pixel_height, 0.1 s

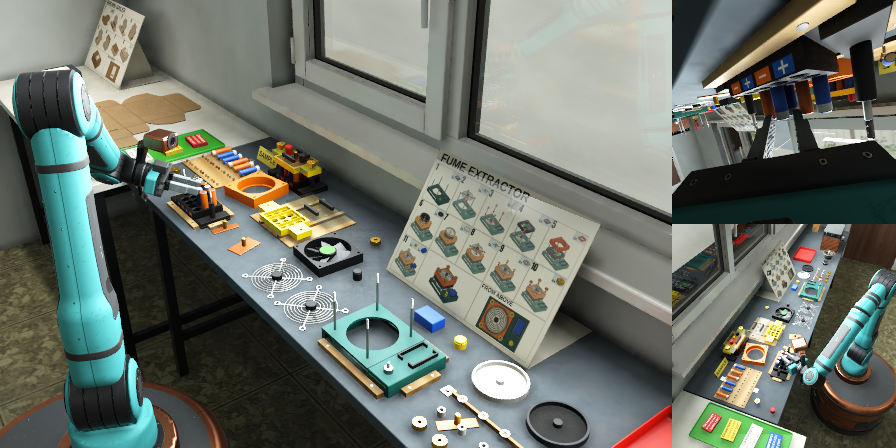R -385 819 1645, 95 30 0, 0 0 100, 26. Base. Camera 894, -1 49 87, 100 2 0

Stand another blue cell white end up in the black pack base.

R194186075500500500505 B500500500
